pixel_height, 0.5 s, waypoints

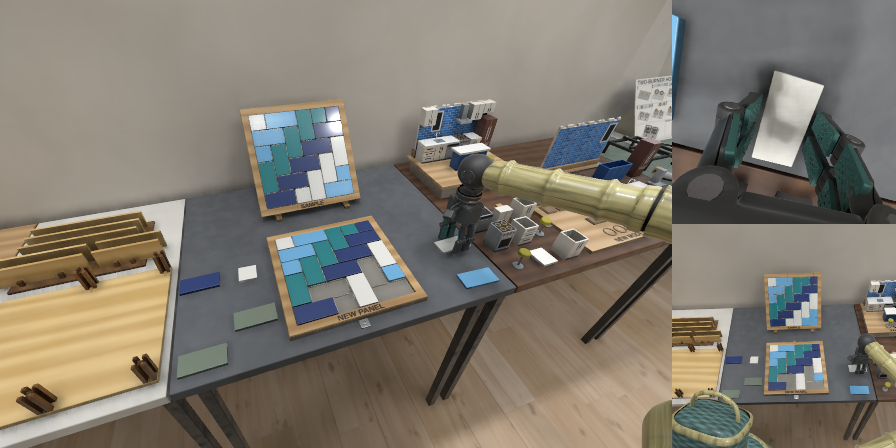R 352 606 675, 0 100 0, -35 0 94, 56. Base. Camera 630, 0 63 78, 100 0 0

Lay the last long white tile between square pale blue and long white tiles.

R453239022500500500485
